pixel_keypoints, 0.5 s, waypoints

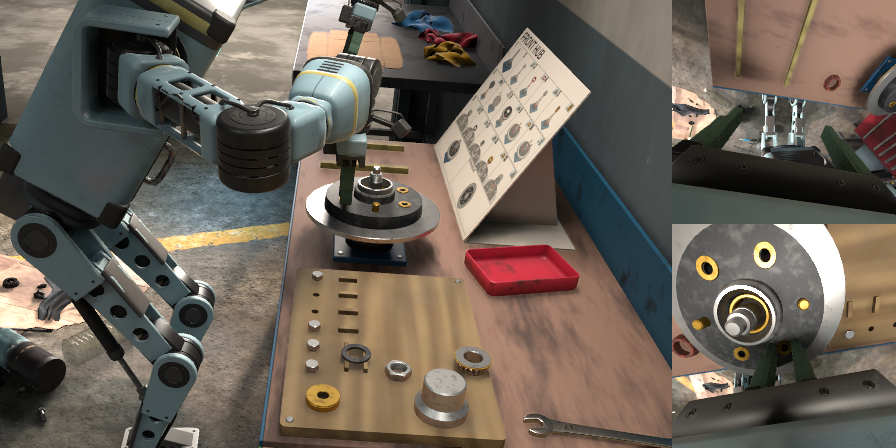R 17 -52 1352, -7 89 45, 3 45 -89, 21. L 25 -360 1721, -30 94 16, 8 19 -98, 110. Base. Camera 654, 7 -89 -45

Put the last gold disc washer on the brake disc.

R514358501508445505509465496 B500500500
